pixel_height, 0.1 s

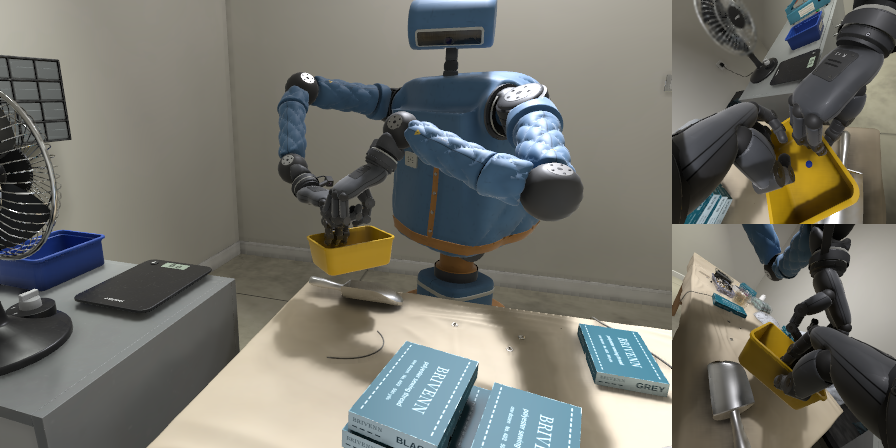R 7 302 926, 23 90 -37, 47 -44 -77, 0, tips 17 38 123, 24 54 124, 6 53 123, -13 51 120. L 27 263 876, 0 100 4, 91 -2 42, 7, tips 17 -30 108, 25 -63 109, 6 -44 74, -13 -40 66. Camera 443, 0 28 96, 100 -1 0

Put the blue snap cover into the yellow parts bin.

R338238141500500500500t502517494i499489496m500496498r500498499 L347219196500500500499t500500500i500500500m500500500r500500500
